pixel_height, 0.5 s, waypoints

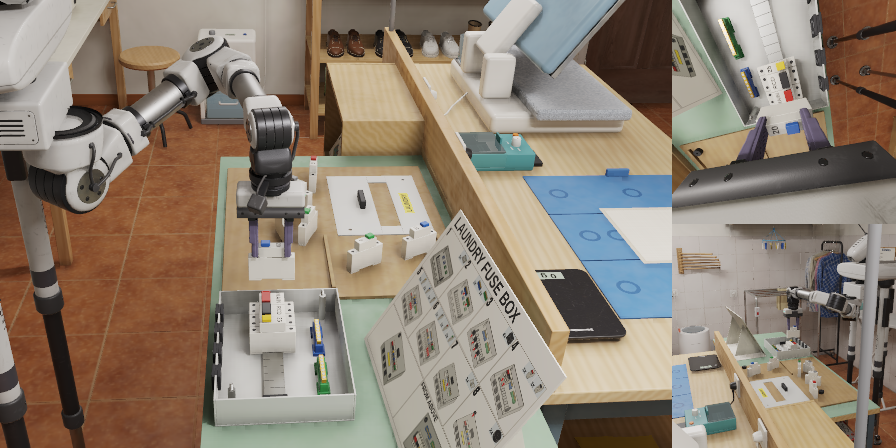R -84 699 1118, 0 100 1, -100 0 -5, 44. Base. Camera 881, 2 50 87, 100 -4 0

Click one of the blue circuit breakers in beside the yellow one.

R273308122499499499490 B500500500
